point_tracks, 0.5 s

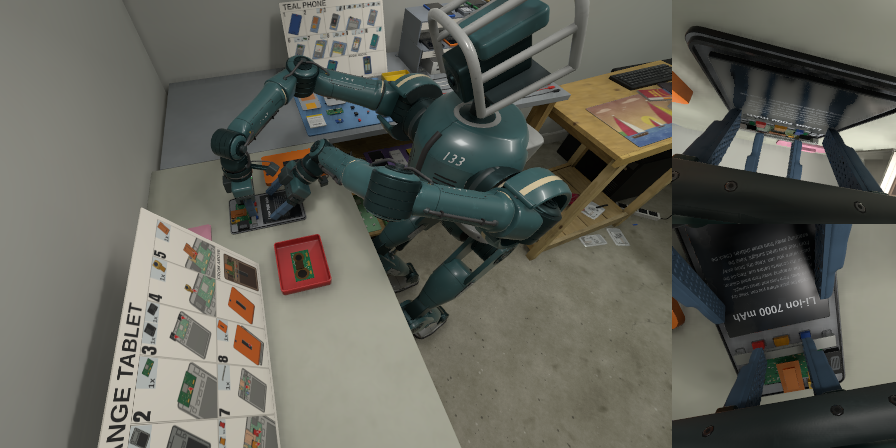R -235 -51 845, 2 61 79, 26 77 -59, 39. L -178 -60 860, -72 56 41, 26 76 -59, 86. Base. Camera 1516, -1 -61 -79
0: (238.9, 172.9, 0.750)
1: (249.6, 197.2, 0.862)
2: (251.5, 212.6, 0.828)
10: (300.5, 175.1, 0.811)
11: (274.8, 215.9, 0.829)
12: (269.6, 188.8, 0.892)
base: (0.000, 0.000, 0.000)

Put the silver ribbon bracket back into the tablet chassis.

0: (238.7, 174.6, 0.754)
1: (249.6, 199.9, 0.864)
2: (251.1, 212.7, 0.835)
10: (300.4, 176.8, 0.816)
11: (275.5, 217.6, 0.835)
12: (270.4, 190.8, 0.899)
